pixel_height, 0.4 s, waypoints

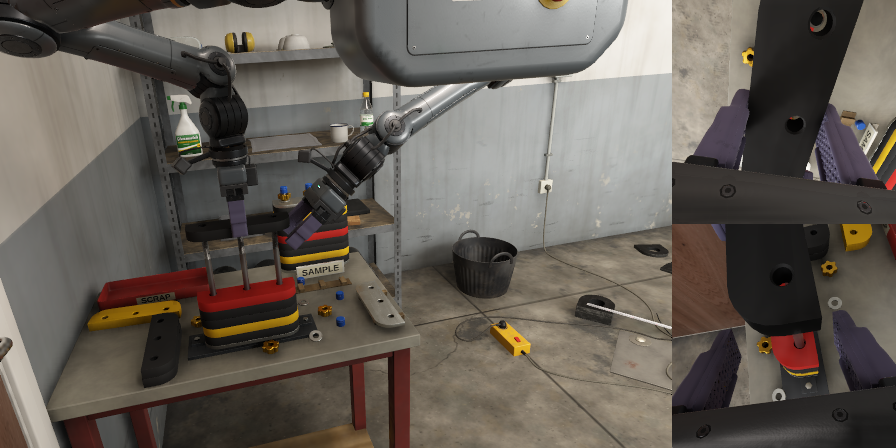R -110 345 865, -74 65 -19, -25 0 97, 76. L -206 312 840, 0 100 0, -25 0 97, 53. Base. Camera 573, -2 36 93, 100 5 0

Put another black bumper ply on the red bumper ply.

R290232228 L237226256500500500490 B500500500
